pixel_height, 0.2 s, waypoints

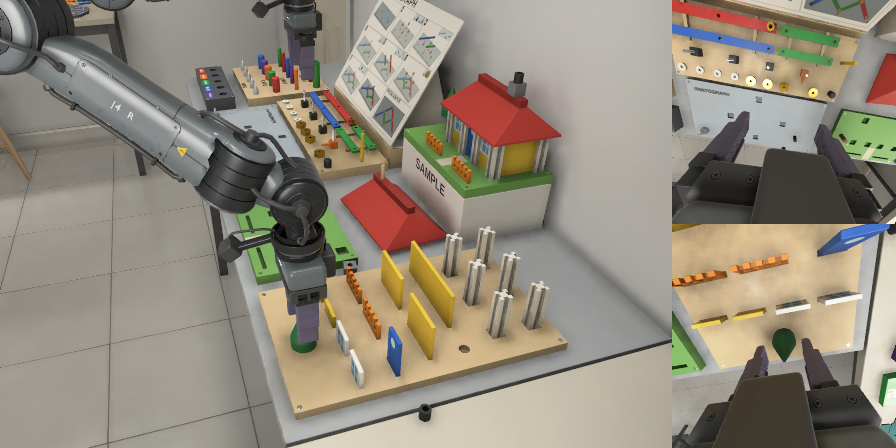R -52 563 603, 0 100 0, 29 0 -96, 50. L -80 415 1254, 0 100 0, 30 0 -95, 94. Base. Camera 611, 0 55 83, 100 1 0

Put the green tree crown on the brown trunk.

R302330026500500500500 L300066196
